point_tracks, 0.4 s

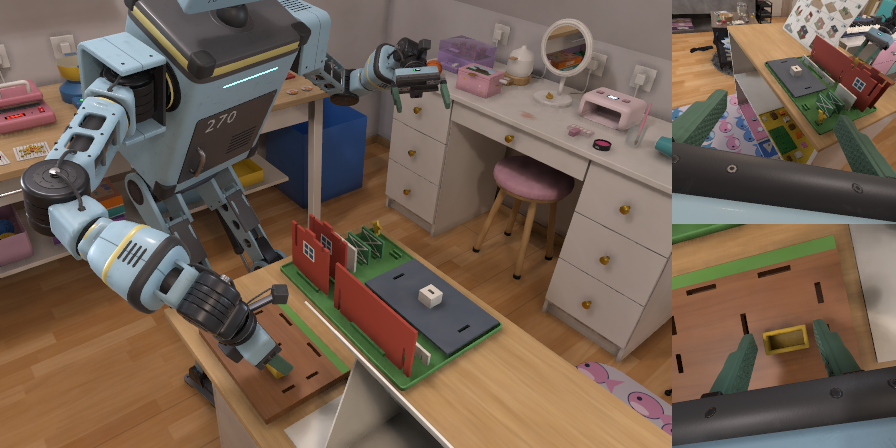R -107 228 949, 37 54 75, 61 47 -64, 58. L 218 -297 1366, 8 80 -59, -100 8 -3, 110. Base. Camera 1551, 4 -82 -57
0: (238.6, 326.7, 0.859)
1: (261.7, 340.8, 0.974)
2: (285.9, 368.9, 0.924)
10: (414.3, 73.4, 1.437)
11: (396.4, 105.9, 1.364)
12: (448.0, 102.0, 1.368)
base: (0.000, 0.000, 0.000)

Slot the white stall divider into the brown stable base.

0: (239.8, 322.1, 0.856)
1: (263.0, 336.9, 0.971)
2: (286.9, 365.3, 0.920)
10: (414.3, 73.5, 1.437)
11: (396.5, 106.1, 1.364)
12: (448.1, 102.1, 1.368)
